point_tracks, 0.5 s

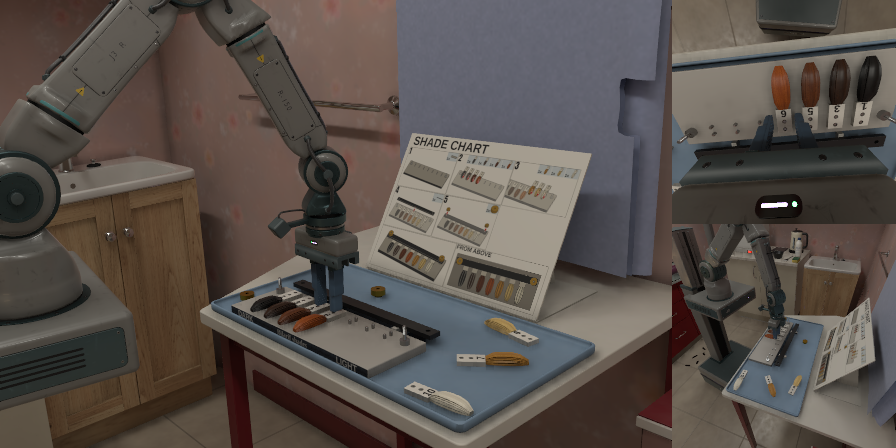R -13 128 1208, 4 96 27, -64 -19 74, 30. Base. Camera 510, -5 -96 -27
0: (324.4, 230.6, 1.176)
1: (336.9, 303.5, 1.190)
2: (317.9, 295.5, 1.227)
base: (0.000, 0.000, 0.000)

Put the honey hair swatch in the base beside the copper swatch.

0: (354.8, 216.6, 1.132)
1: (375.1, 290.0, 1.155)
2: (339.7, 286.8, 1.175)
